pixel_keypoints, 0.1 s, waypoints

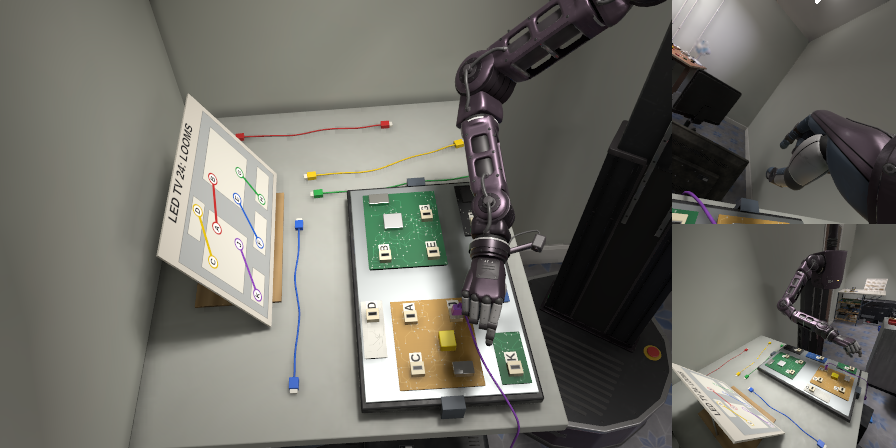R 245 173 936, -1 97 25, -30 24 -92, 18, tips 13 18 104, 13 61 105, 5 37 63, -8 34 56, -18 33 50. Base. Camera 1040, -6 -62 -78

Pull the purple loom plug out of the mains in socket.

R655547501650645503652661501t500500500i500500500m500500500r500500500l500500501 B500499501
